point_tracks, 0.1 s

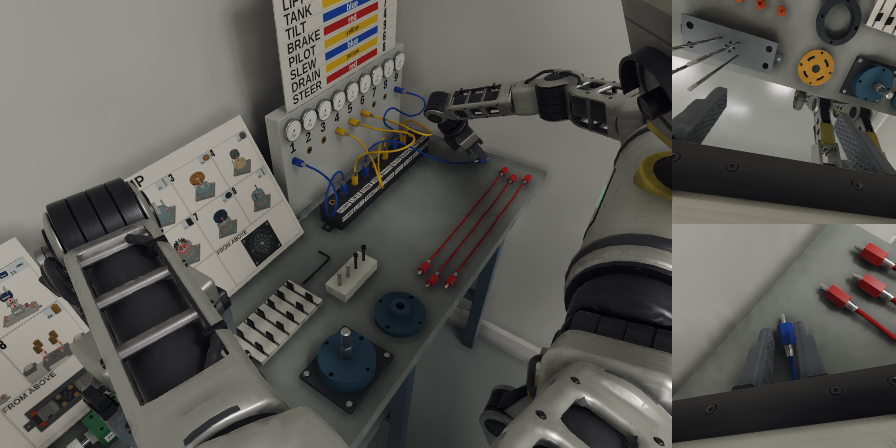R 389 -192 1243, 67 43 60, 25 64 -73, 22. L -151 160 457, 4 74 67, 57 -57 60, 110. Base. Camera 735, -4 -74 -67
0: (456.3, 126.8, 1.170)
1: (475.3, 147.7, 1.258)
2: (482.7, 155.9, 1.228)
10: (144.7, 309.7, 0.377)
11: (229.1, 337.6, 0.496)
12: (128.0, 439.9, 0.418)
base: (0.000, 0.000, 0.000)

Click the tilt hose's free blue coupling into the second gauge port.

0: (455.8, 131.0, 1.178)
1: (474.6, 151.4, 1.266)
2: (481.9, 159.6, 1.236)
10: (144.9, 310.0, 0.376)
11: (229.3, 337.8, 0.495)
12: (128.1, 440.4, 0.417)
